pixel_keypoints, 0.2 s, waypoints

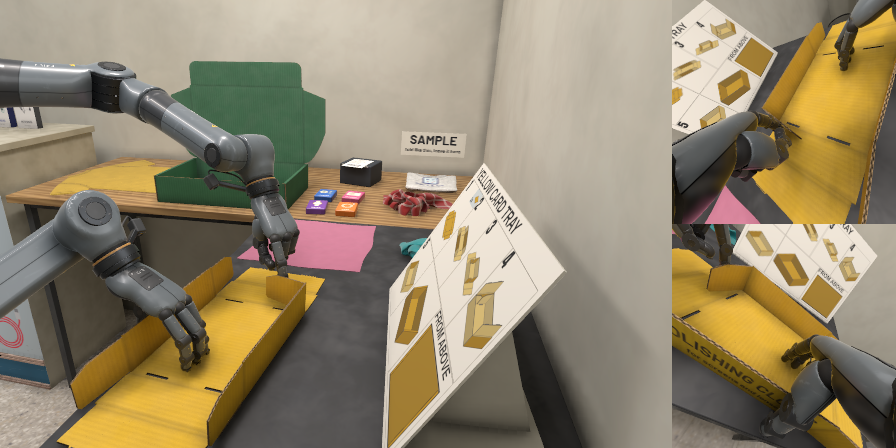R -258 184 705, -3 93 36, 95 14 -29, 87, tips 17 -3 124, 28 100 125, 6 101 124, -17 101 121. L -129 81 890, -10 89 45, -65 -40 65, 0, tips 36 -77 95, 30 -110 121, 6 -40 65, -13 -37 59. Base. Camera 444, 1 -93 -35

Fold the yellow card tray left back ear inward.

R328582501307672501361696504t500501500i501500500m500496502r500499500 L430483477425563480431571479t500500500i500500500m500500500r500500500 B500500500
